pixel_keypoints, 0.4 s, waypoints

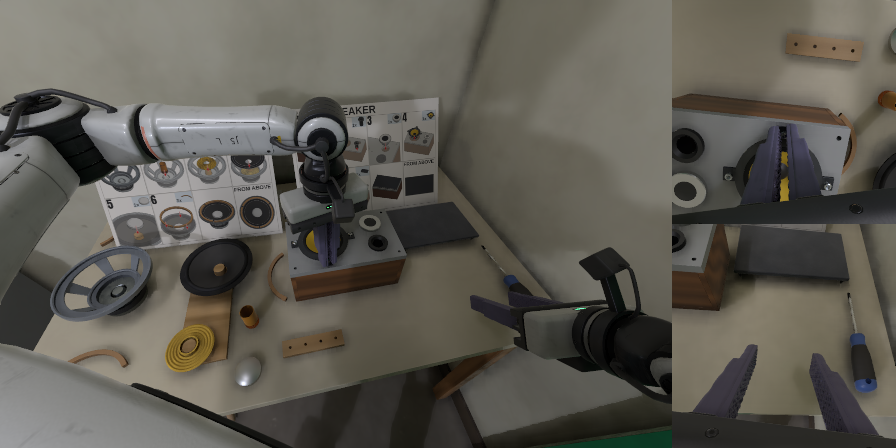R 283 137 457, -7 8 99, 99 -7 7, 60. L -16 64 505, 0 70 71, -90 32 -31, 8. Base. Head 18 46. Camera 537, 0 -70 -72

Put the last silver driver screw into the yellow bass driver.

R721644501637617501680611501 L489480505480551507501546501 B500500500 E500500
